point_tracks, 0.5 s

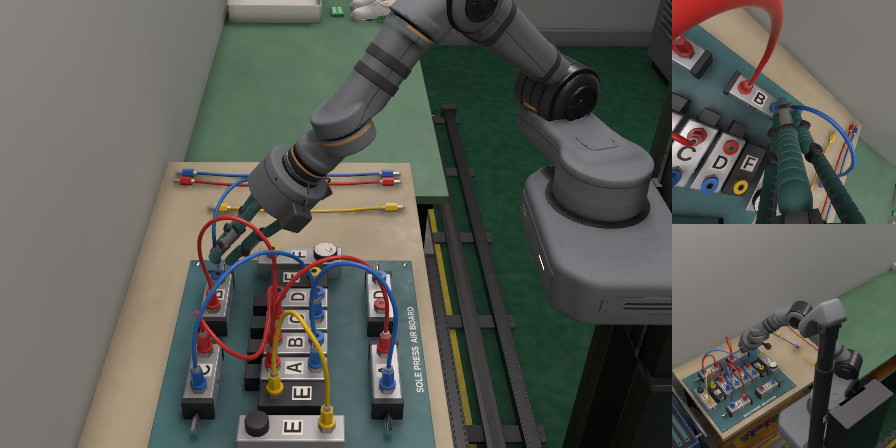R -174 42 1220, -62 60 51, -77 -58 -27, 19. Base. Camera 853, 1 -81 -59
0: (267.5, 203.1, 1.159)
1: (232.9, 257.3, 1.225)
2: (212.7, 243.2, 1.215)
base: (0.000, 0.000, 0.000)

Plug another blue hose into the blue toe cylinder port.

0: (268.0, 210.2, 1.166)
1: (228.8, 260.0, 1.231)
2: (218.4, 252.7, 1.225)
